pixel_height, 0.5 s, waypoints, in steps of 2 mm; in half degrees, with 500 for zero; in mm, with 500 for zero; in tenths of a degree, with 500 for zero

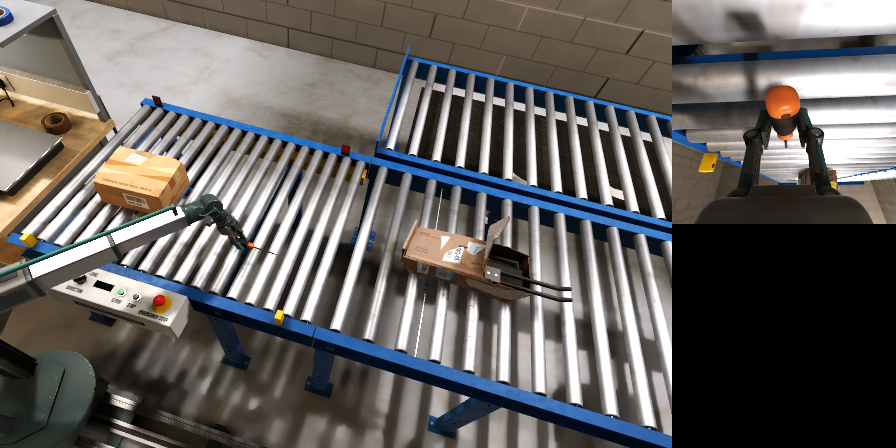R -283 1375 889, 40 91 -12, 28 0 96, 32. Base. Camera 2176, 7 81 59, 100 -8 0

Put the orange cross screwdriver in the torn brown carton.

R236239436518534501468 B500500500
